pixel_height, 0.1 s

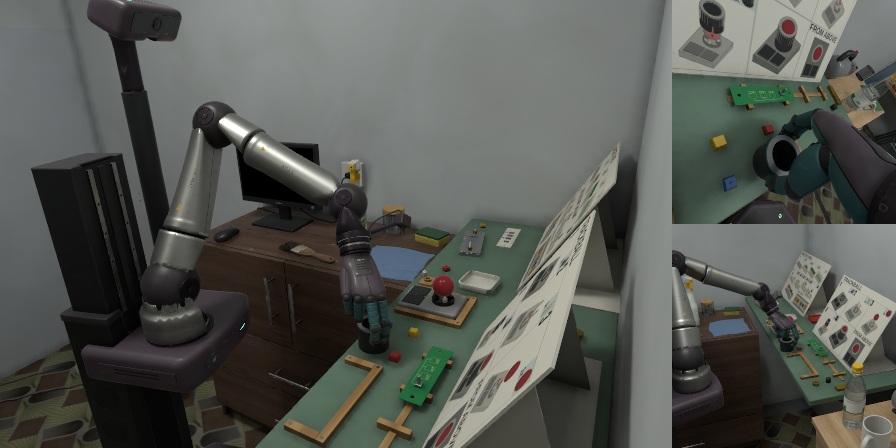R 40 461 706, 0 100 0, 16 0 -99, 50, tips 16 13 124, 24 78 126, 7 79 125, -10 43 56, -22 42 51. Base. Camera 501, -2 34 94, 100 6 0

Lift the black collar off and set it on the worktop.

R372328036500500500487t500503500i499499500m500499500r500500500l500500500 B500500500
